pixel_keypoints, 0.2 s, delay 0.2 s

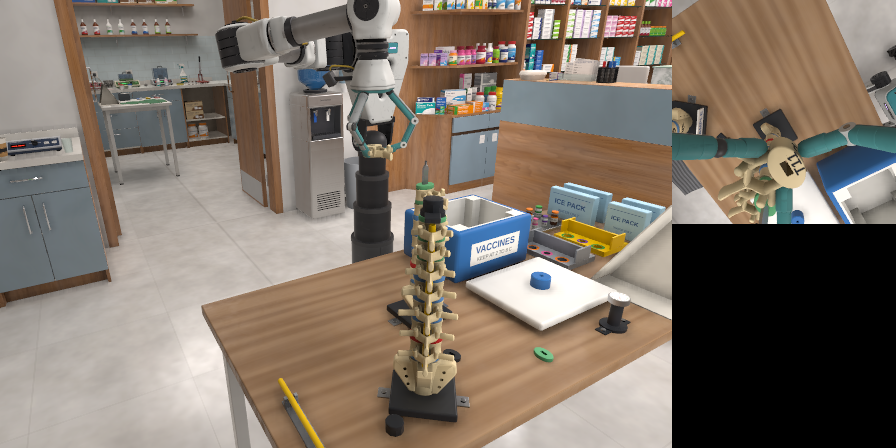R 75 -120 928, 3 93 37, 51 -33 79, 32, tips 0 -23 167, 18 10 167, -21 12 167. Base. Camera 566, -3 -93 -36

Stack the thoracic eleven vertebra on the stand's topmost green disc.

R588289455582388463589382452t500505498i498499499m506494497 B500500500
